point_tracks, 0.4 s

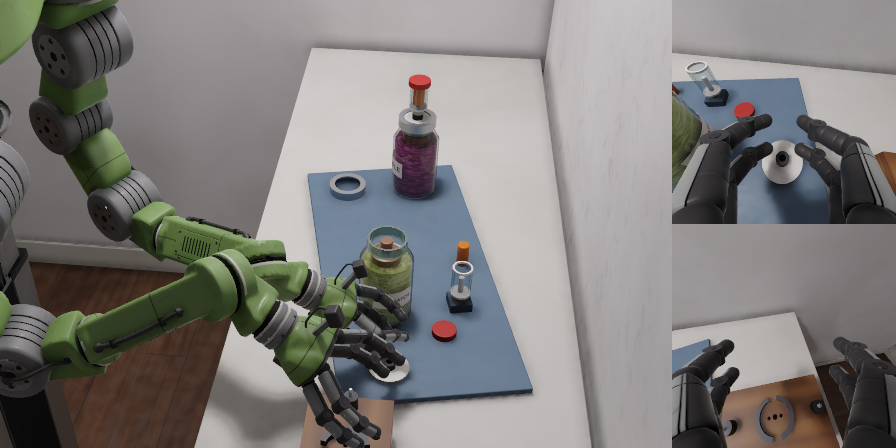R 52 227 1190, 79 60 16, -29 59 -75, 110, tips 18 -63 147, 18 63 147, -18 63 147, -18 -63 147. L 93 175 1475, 82 45 35, 1 61 -79, 26, tips 18 21 147, 18 -21 146, -18 -20 146, -18 21 146. Base. Camera 1143, 0 -79 -61
0: (302.2, 344.3, 1.170)
1: (387.5, 362.2, 1.239)
2: (361.7, 435.6, 1.141)
3: (0.018, -0.063, 0.147)
4: (0.018, 0.063, 0.147)
5: (-0.018, 0.063, 0.147)
6: (-0.018, -0.063, 0.147)
10: (331.3, 300.4, 1.433)
11: (393.3, 341.6, 1.457)
12: (391.6, 321.5, 1.493)
13: (0.018, 0.021, 0.147)
14: (0.018, -0.021, 0.146)
15: (-0.018, -0.020, 0.146)
16: (-0.018, 0.021, 0.146)
base: (0.000, 0.000, 0.000)

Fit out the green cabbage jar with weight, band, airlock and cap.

0: (302.2, 344.4, 1.170)
1: (387.4, 362.1, 1.239)
2: (361.5, 435.8, 1.140)
10: (332.2, 317.0, 1.456)
11: (393.3, 359.0, 1.477)
12: (391.4, 335.5, 1.520)
13: (0.018, 0.025, 0.147)
14: (0.018, -0.025, 0.146)
15: (-0.018, -0.025, 0.146)
16: (-0.018, 0.025, 0.146)
